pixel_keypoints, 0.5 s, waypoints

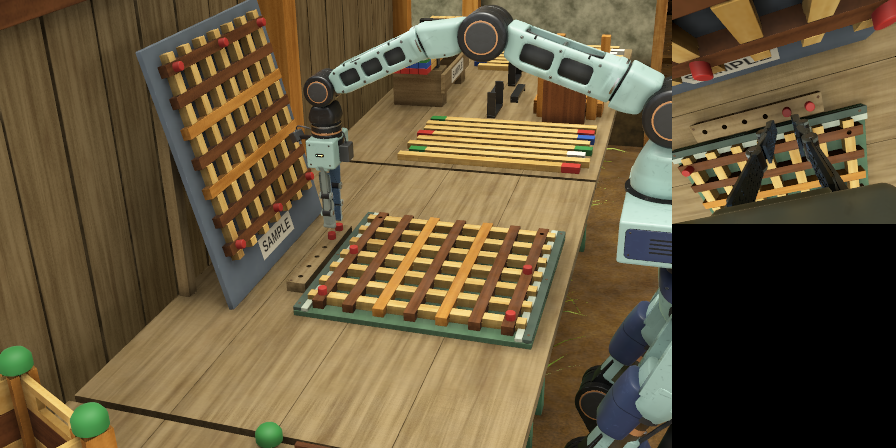R -7 -21 1920, 6 91 41, 35 -41 84, 28. Base. Camera 873, -6 -91 -42

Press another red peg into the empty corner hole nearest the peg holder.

R490405505489490505497477505 B500500500
